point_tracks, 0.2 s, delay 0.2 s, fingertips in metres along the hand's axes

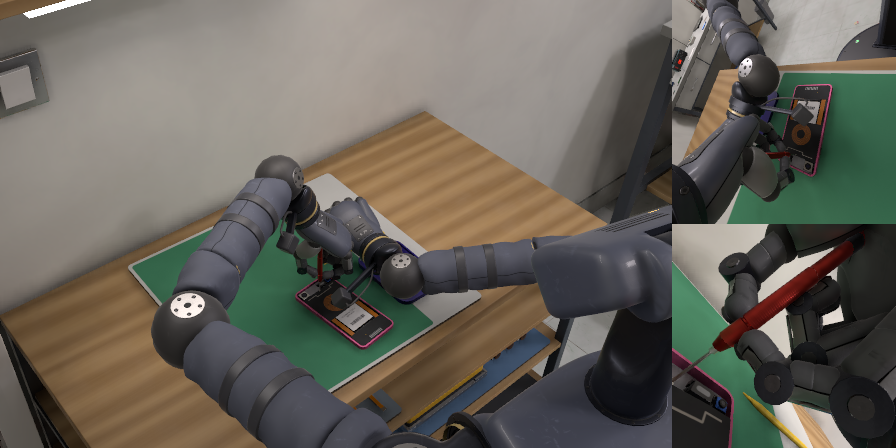R -10 1 1453, -27 -1 96, -50 -85 -15, 0, tips 35 65 102, 21 42 64, 5 40 64, -10 38 59, -22 38 55. L -29 88 1340, -24 66 71, -97 -13 -20, 0, tips 18 -36 106, 18 -57 108, 6 -45 63, -10 -43 56, -22 -42 51. Base. Camera 1796, 2 -75 -66
0: (348.2, 224.1, 1.338)
1: (332.0, 228.2, 1.455)
2: (326.5, 218.8, 1.452)
3 thumb: (0.035, 0.065, 0.102)
4 index: (0.021, 0.042, 0.064)
5 middle: (0.005, 0.040, 0.064)
6 ring: (-0.010, 0.038, 0.059)
7 little: (-0.022, 0.038, 0.055)
10: (334.7, 228.3, 1.255)
11: (312.1, 274.9, 1.338)
12: (323.7, 276.4, 1.342)
13 thumb: (0.018, -0.036, 0.106)
14 index: (0.018, -0.057, 0.108)
15 middle: (0.006, -0.045, 0.063)
16 ring: (-0.010, -0.043, 0.056)
17 little: (-0.022, -0.042, 0.051)
base: (0.000, 0.000, 0.000)

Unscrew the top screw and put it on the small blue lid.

0: (348.2, 224.1, 1.338)
1: (332.0, 228.2, 1.455)
2: (326.5, 218.9, 1.452)
3 thumb: (0.034, 0.065, 0.102)
4 index: (0.021, 0.042, 0.065)
7 little: (-0.022, 0.037, 0.055)
10: (335.2, 228.2, 1.258)
11: (311.7, 275.9, 1.339)
12: (323.3, 276.5, 1.344)
13 thumb: (0.018, -0.044, 0.102)
14 index: (0.020, -0.051, 0.105)
